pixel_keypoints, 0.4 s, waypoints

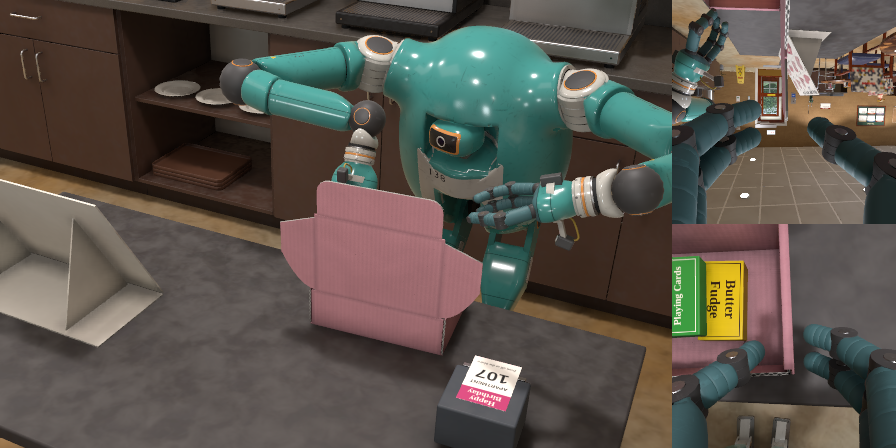R 15 27 1624, -20 98 1, -93 -19 31, 28, tips 0 -23 146, 12 22 147, -12 22 147. L 229 -21 1316, -89 12 45, -36 42 -83, 34, tips 0 26 145, 12 -25 147, -12 -25 147. Base. Camera 910, 1 -88 -48

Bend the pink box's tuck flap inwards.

R517446500514539501494532500t500501500i500501500m500499500 L701468510624491513630474507t500494499i500505499m500505499 B500500500
